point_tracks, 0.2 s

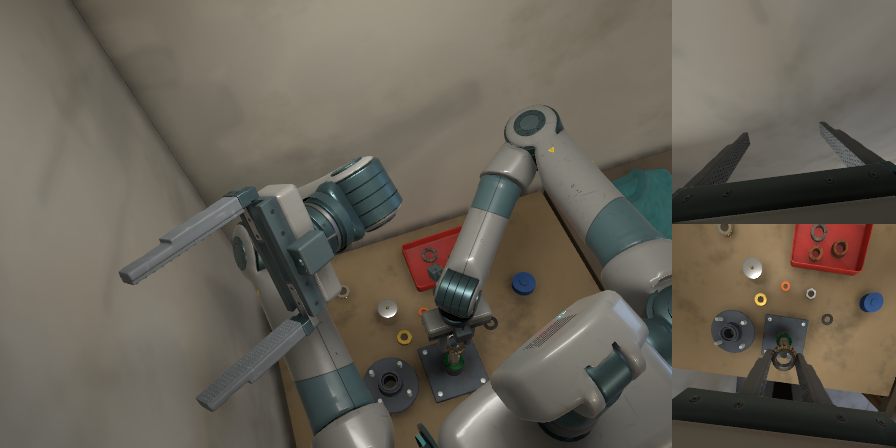R 260 259 1205, 16 52 84, 95 -30 0, 43. L -139 99 482, -66 51 -55, 37 86 35, 128. Camera 1379, -16 -52 -84
0: (454.9, 320.6, 1.104)
1: (440.0, 345.3, 1.205)
2: (467.4, 336.7, 1.205)
10: (275.0, 260.5, 0.548)
11: (214.9, 398.9, 0.508)
12: (134.3, 265.7, 0.456)

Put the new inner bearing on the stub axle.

0: (455.3, 322.1, 1.110)
1: (442.5, 345.8, 1.210)
2: (465.4, 338.6, 1.210)
